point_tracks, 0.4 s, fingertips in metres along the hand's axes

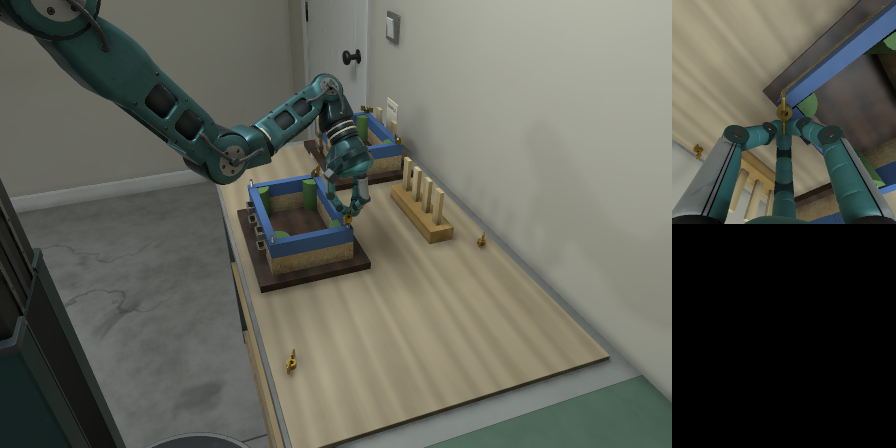R 34 -32 1052, 7 85 52, -60 -38 71, 0, tips 0 -8 151, 8 4 151, -4 2 151. Base. Camera 709, -2 -83 -56
0: (347.7, 155.7, 0.990)
1: (354.0, 209.6, 1.045)
2: (348.2, 206.3, 1.059)
3 thumb: (0.000, -0.008, 0.151)
4 index: (0.008, 0.004, 0.151)
5 middle: (-0.004, 0.002, 0.151)
base: (0.000, 0.000, 0.000)

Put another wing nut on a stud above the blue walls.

0: (347.6, 158.5, 0.993)
1: (356.3, 213.4, 1.043)
2: (346.0, 207.5, 1.068)
3 thumb: (0.002, 0.012, 0.139)
4 index: (-0.016, -0.015, 0.130)
5 middle: (0.013, -0.007, 0.139)
